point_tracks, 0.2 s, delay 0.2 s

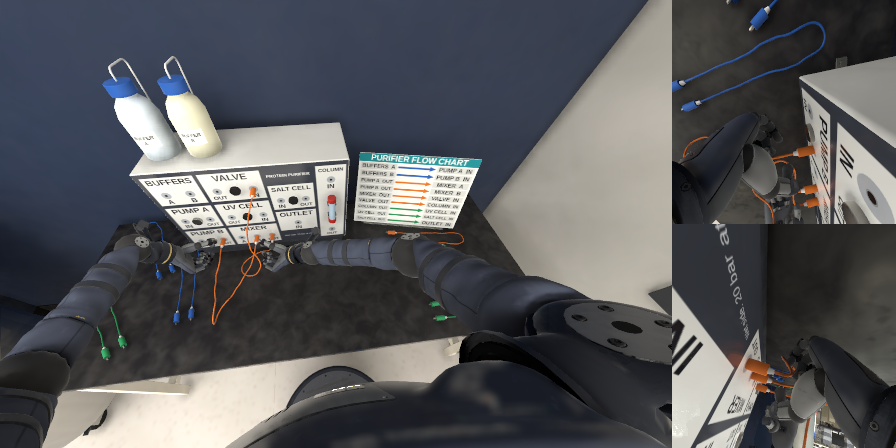R -267 86 787, -94 -32 9, -16 67 72, 21, tips 17 22 107, 17 72 108, 6 44 74, -10 42 63, -21 39 59. L -410 88 765, 75 -21 62, 31 -72 -62, 21, tips 17 -21 108, 17 -72 108, 7 -43 74, -10 -41 63, -22 -39 57. Base. Head -16 52. Camera 763, 0 -62 -78
0: (290.6, 258.8, 0.776)
1: (258.5, 243.9, 0.772)
2: (259.4, 250.8, 0.802)
3: (0.017, 0.022, 0.107)
4: (0.017, 0.072, 0.108)
5: (0.006, 0.044, 0.074)
6: (-0.010, 0.042, 0.063)
7: (-0.021, 0.039, 0.059)
10: (172.5, 259.6, 0.690)
11: (214.8, 244.7, 0.752)
12: (215.0, 252.5, 0.777)
13: (0.017, -0.021, 0.108)
14: (0.017, -0.072, 0.108)
15: (0.007, -0.043, 0.074)
16: (-0.010, -0.041, 0.063)
17: (-0.022, -0.039, 0.057)
base: (0.000, 0.000, 0.000)
head: (-0.282, 0.901)

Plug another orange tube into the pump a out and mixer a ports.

0: (302.7, 263.8, 0.745)
1: (269.3, 248.2, 0.741)
2: (269.9, 255.3, 0.771)
4: (0.017, 0.071, 0.107)
5: (0.006, 0.043, 0.074)
6: (-0.010, 0.041, 0.066)
10: (150.6, 261.9, 0.599)
11: (199.8, 243.1, 0.651)
12: (202.1, 251.7, 0.679)
13: (0.017, -0.022, 0.106)
16: (-0.010, -0.041, 0.066)
17: (-0.022, -0.040, 0.059)
